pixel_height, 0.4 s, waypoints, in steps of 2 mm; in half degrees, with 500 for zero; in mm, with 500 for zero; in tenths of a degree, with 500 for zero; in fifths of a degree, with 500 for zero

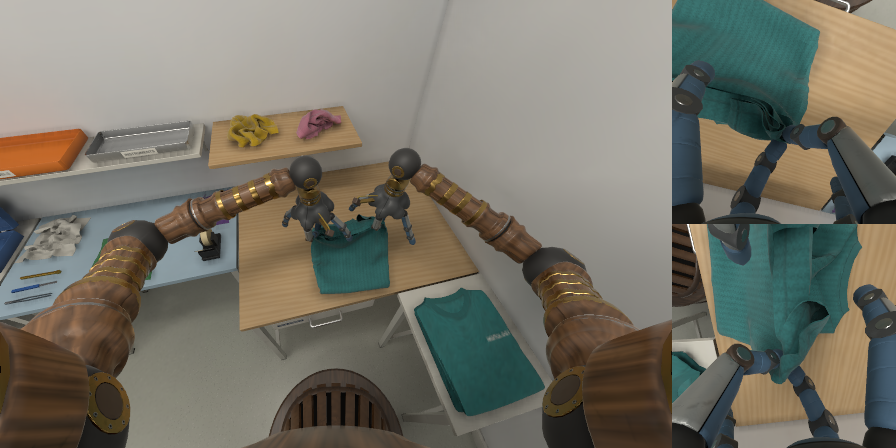R 156 697 540, -8 99 7, 54 -2 84, 1, tips 0 -10 176, 116 0 177, 2 10 174, -127 0 173. L -67 692 505, 3 100 9, -26 10 -96, 0, tips 0 11 174, 116 0 177, 1 -8 172, -116 0 177. Base. Head 0 52. Camera 1696, 0 79 61, 100 0 0

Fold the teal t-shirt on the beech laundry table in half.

R378222492500500501499t500522484i500500500m498472479r497499498 L316228495496480494500t500482487i500500500m500524481r499500499 B500500500 E500500
